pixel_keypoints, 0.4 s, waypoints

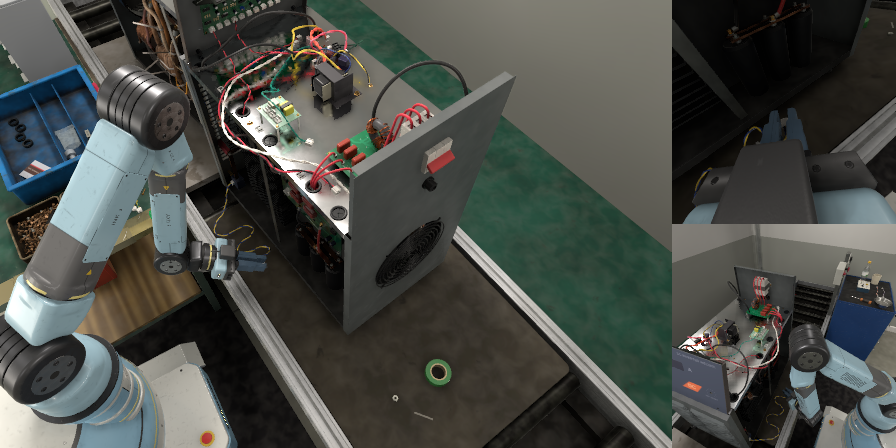R -198 103 1243, 91 14 39, 10 84 -53, 12. Camera 1184, -1 -54 -84

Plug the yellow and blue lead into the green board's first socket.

R376482370423493392424503396
